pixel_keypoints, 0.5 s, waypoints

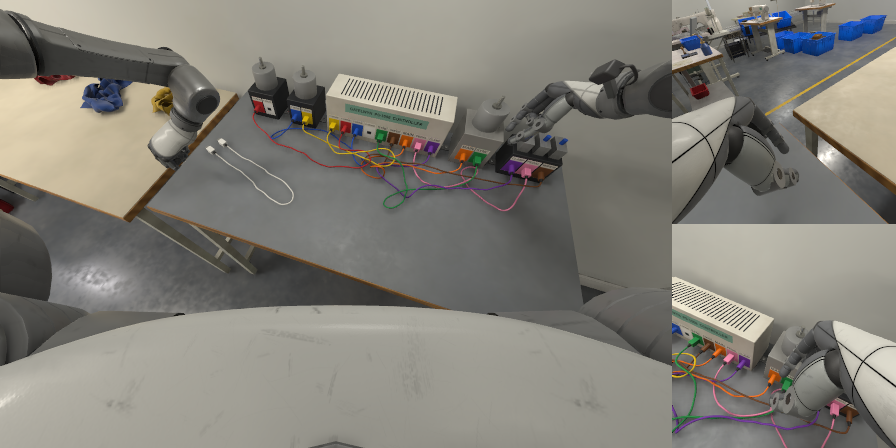R 394 -203 496, -33 36 87, 26 -85 46, 13, tips 15 30 134, 17 71 135, 7 47 80, -11 43 71. L -459 -191 649, -33 19 93, 63 -69 36, 12, tips 15 -30 135, 17 -71 136, 7 -47 81, -11 -43 72. Base. Head 0 62. Camera 1389, 0 -47 -88

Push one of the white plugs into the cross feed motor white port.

R747289495677368499676356493t500499499i500500501m500500500r500499500 L325366495345396493338404498t500500500i499501500m500500499r500500500 B552506411
